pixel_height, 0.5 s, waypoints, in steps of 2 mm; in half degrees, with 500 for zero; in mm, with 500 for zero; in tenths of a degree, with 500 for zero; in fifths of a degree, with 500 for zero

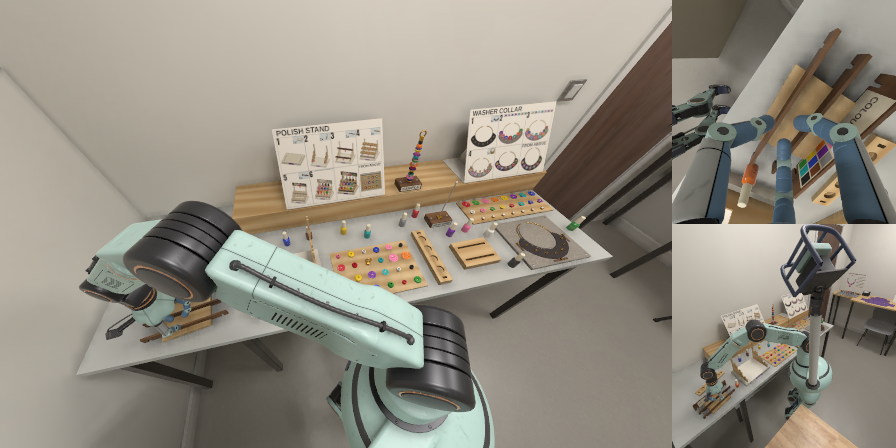R -472 686 224, 0 100 0, -37 0 93, 26, tips 0 -21 147, 18 11 146, -18 11 146. Base. Head -43 49. Camera 1557, 0 75 66, 100 0 0

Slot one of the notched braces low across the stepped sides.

R184322415500501501474t500512495i488492494m513493494 B500500500 E501500
